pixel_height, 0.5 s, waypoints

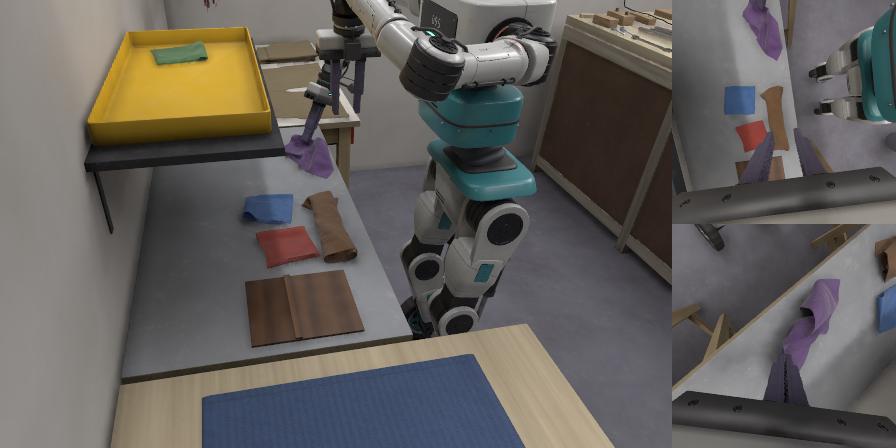R -84 713 1535, -36 89 -29, -48 -44 -76, 2. L 28 442 1113, -1 100 7, 98 0 20, 36. Base. Camera 756, 1 56 83, 100 -1 0

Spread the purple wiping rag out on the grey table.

R307139028496501502498 L345106314 B500500500
